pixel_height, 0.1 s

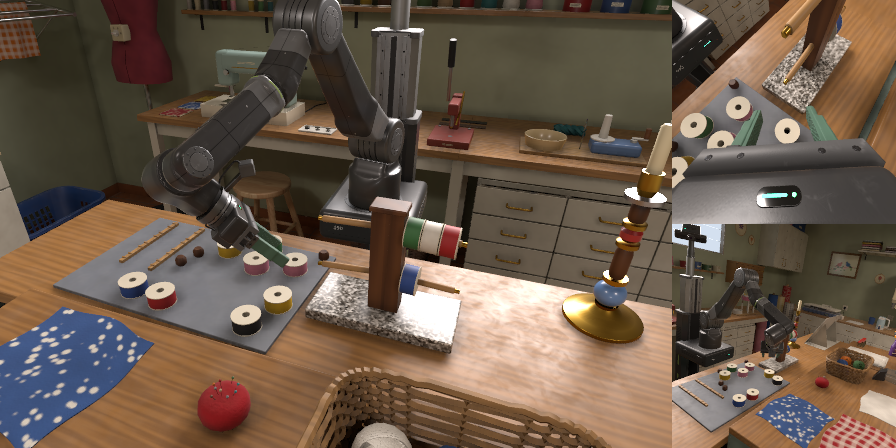R -107 442 707, 68 72 17, 31 -8 -95, 63. Base. Camera 570, 0 48 88, 100 0 0

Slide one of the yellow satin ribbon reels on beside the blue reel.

R276268093507513493500 B500500500
